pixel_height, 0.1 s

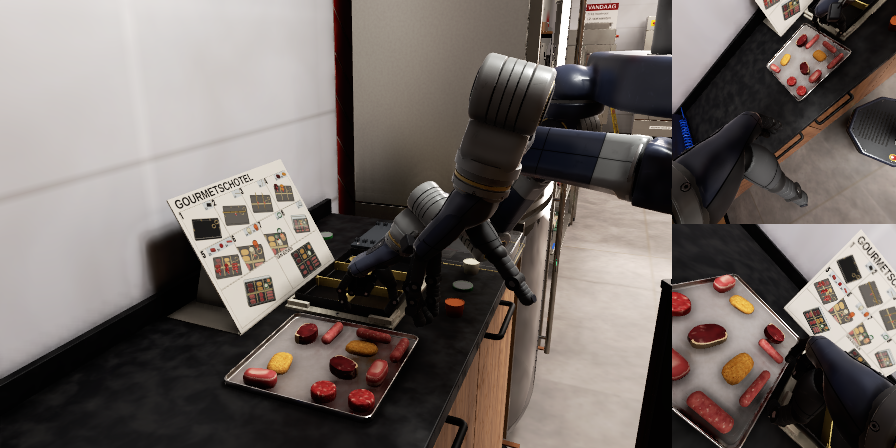R 48 487 960, -1 100 1, -97 -1 24, 43, tips 15 7 119, 15 86 120, 6 43 75, -10 40 66, -22 40 59. L 151 286 571, 32 93 -20, 79 -37 -48, 96, tips 15 12 123, 21 -106 124, 4 -106 125, -13 -107 122, -28 -104 102. Base. Camera 549, -1 31 95, 100 3 0

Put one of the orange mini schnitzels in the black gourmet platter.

R365314061500517499501t500500500i500500500m500501500r500500500l500500500 L474302262 B500500500
